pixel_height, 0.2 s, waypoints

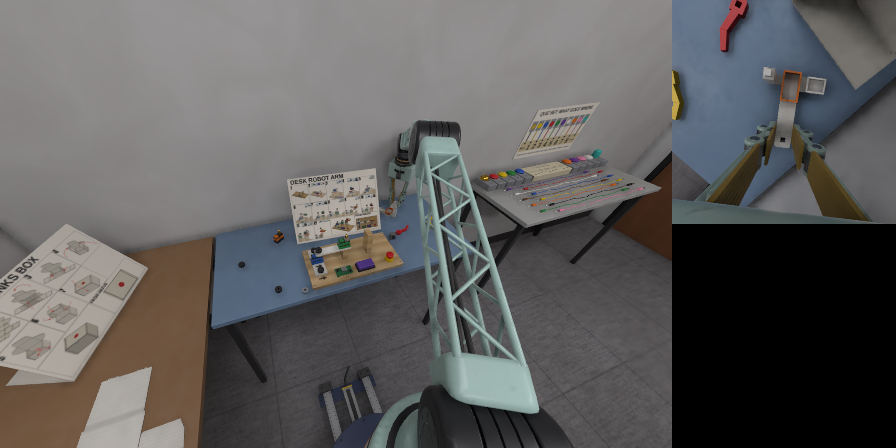R 333 799 1093, 0 100 0, -84 0 55, 30. Base. Camera 826, 0 66 75, 100 0 0

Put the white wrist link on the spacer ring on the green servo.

R395200036500500500470 B500500500
